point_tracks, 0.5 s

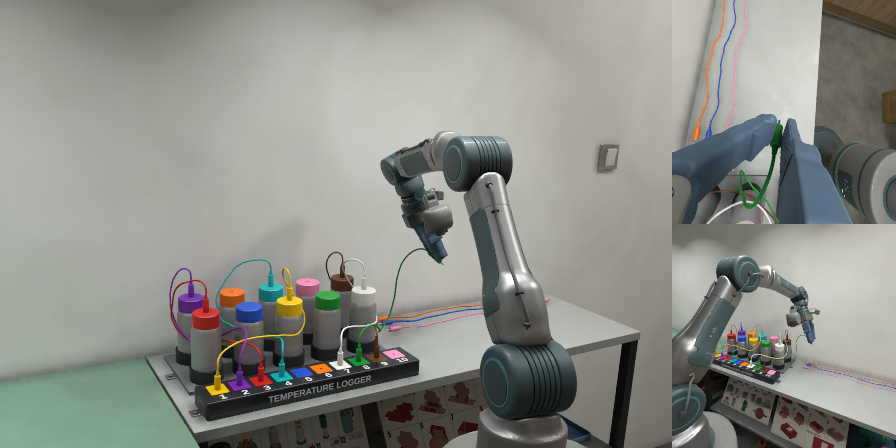R 261 76 1731, 42 87 25, 33 12 -94, 11. Base. Camera 691, 3 -97 -22
0: (419.9, 211.5, 1.700)
1: (435.6, 252.1, 1.746)
2: (441.3, 254.1, 1.716)
base: (0.000, 0.000, 0.000)

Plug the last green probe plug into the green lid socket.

0: (393.5, 187.3, 1.645)
1: (395.4, 236.1, 1.670)
2: (396.8, 237.3, 1.650)
